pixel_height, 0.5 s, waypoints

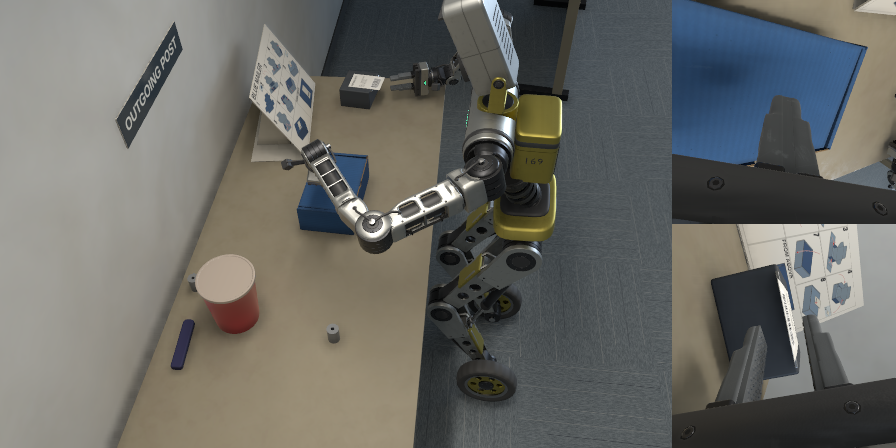R 84 1427 1970, -99 0 -13, 0 -100 0, 30. L -157 1337 1433, -3 84 54, 18 -53 83, 0. Base. Camera 1501, -6 73 68, 100 8 0

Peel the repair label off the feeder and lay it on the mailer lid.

R382082076499500499500 L320172164500500500501 B500500500
